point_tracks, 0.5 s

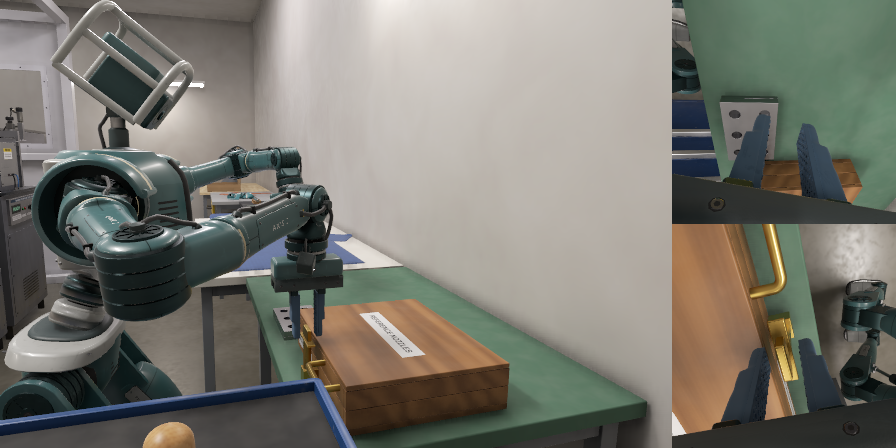R -48 174 751, 0 99 16, -96 4 -28, 26. L -94 36 1158, 18 98 -7, 98 -17 12, 24. Base. Camera 387, 1 -99 -15
0: (305.6, 257.1, 0.732)
1: (319.5, 326.2, 0.757)
2: (292.6, 329.1, 0.744)
10: (290.3, 191.3, 1.166)
11: (306.8, 235.6, 1.161)
12: (289.7, 238.6, 1.156)
base: (0.000, 0.000, 0.000)

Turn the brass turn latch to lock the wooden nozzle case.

0: (305.6, 257.1, 0.732)
1: (312.1, 327.0, 0.753)
2: (300.3, 328.3, 0.748)
10: (290.4, 191.2, 1.166)
11: (306.9, 235.5, 1.161)
12: (289.8, 238.5, 1.155)
